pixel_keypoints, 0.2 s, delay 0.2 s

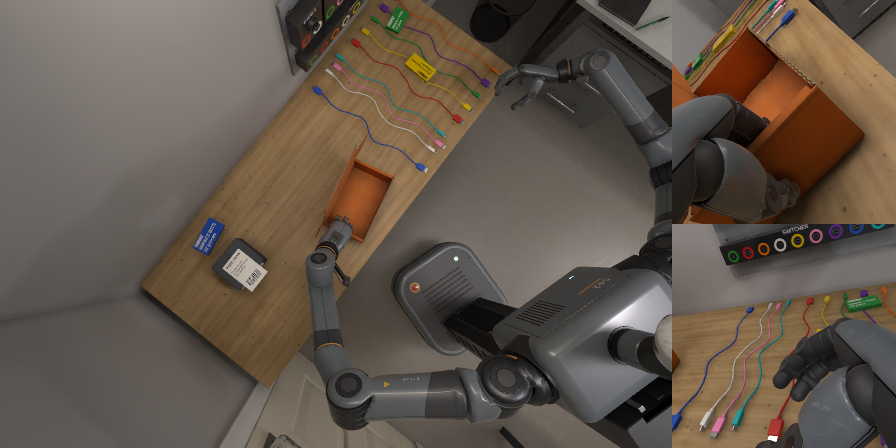R 501 -368 1132, -53 62 57, -74 -68 5, 45, tips 16 16 123, 26 78 124, 6 78 124, -15 78 121. L 12 33 1216, -7 -2 100, -53 85 -2, 6, tips 17 -46 122, 26 -69 124, 6 -68 124, -14 -66 121. Base. Camera 2068, 0 -8 -100

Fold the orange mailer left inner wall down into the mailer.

R701258500677323500658299500t500499500i500500500m500500500r500500500 L501533498497532498500525498t501495498i500502499m500501499r500502499 B500500474
